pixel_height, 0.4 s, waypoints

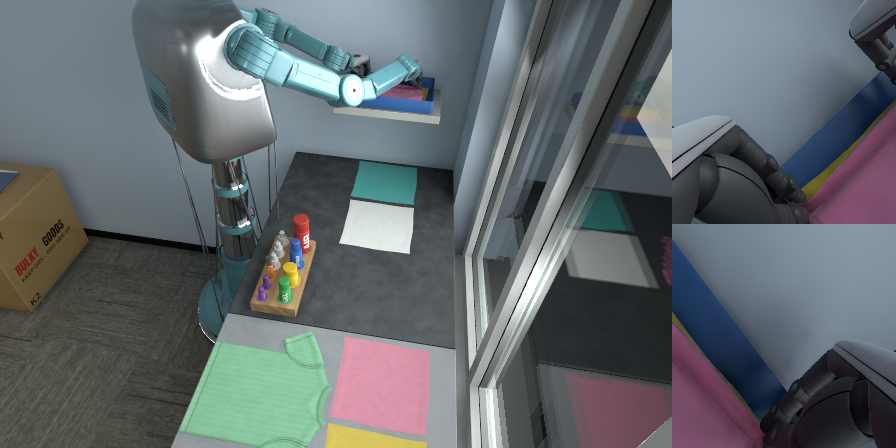R 313 795 1632, 33 89 32, 21 -40 89, 0, tips 12 39 125, 21 45 124, 3 48 125. L 133 796 1667, 33 91 27, -45 40 -80, 0, tips 15 -36 125, 21 -49 125, 4 -47 124. Base. Camera 1193, 1 68 73, 100 -2 0

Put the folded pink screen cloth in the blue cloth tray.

R415083399500500500514t503491500i500518501m501514500 L366078398500500500515t500504499i501484501m500485501 B500500500
